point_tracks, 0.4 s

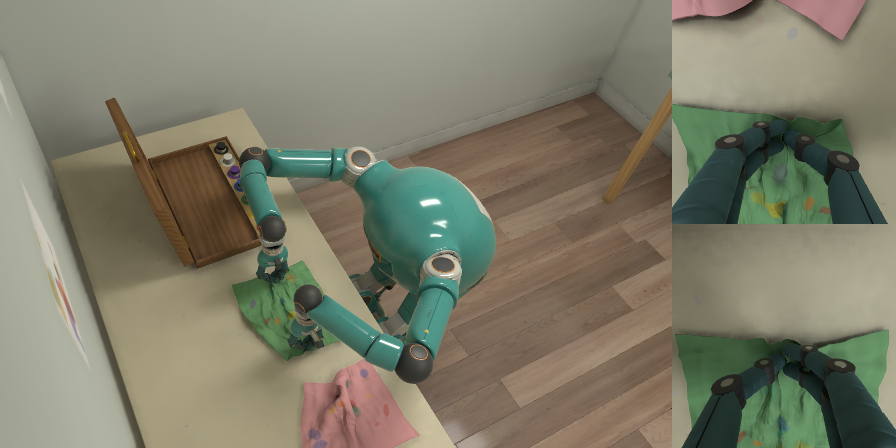R -190 159 1827, -9 62 78, 88 -32 35, 0, tips 0 -7 146, 12 8 147, -12 6 147. L -85 332 1698, -7 63 78, -89 31 -33, 0, tips 0 8 146, 12 -5 147, -12 -7 147. Base. Camera 1554, 8 -62 -78
0: (271.6, 252.8, 1.733)
1: (268.3, 277.4, 1.823)
2: (274.4, 275.1, 1.830)
3: (0.000, -0.007, 0.146)
4: (0.012, 0.008, 0.147)
5: (-0.012, 0.006, 0.147)
10: (305.6, 321.0, 1.605)
11: (301.0, 344.0, 1.695)
12: (307.5, 341.4, 1.702)
13: (0.000, 0.008, 0.146)
14: (0.012, -0.005, 0.147)
15: (-0.012, -0.007, 0.147)
base: (0.000, 0.000, 0.000)

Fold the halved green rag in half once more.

0: (271.4, 248.5, 1.716)
1: (268.2, 273.4, 1.807)
2: (274.4, 271.1, 1.814)
3: (0.000, 0.000, 0.143)
4: (0.012, 0.002, 0.145)
5: (-0.012, 0.000, 0.145)
10: (305.8, 317.2, 1.588)
11: (301.3, 340.7, 1.678)
12: (307.9, 337.9, 1.684)
13: (0.000, 0.002, 0.144)
14: (0.012, -0.001, 0.145)
15: (-0.012, -0.001, 0.145)
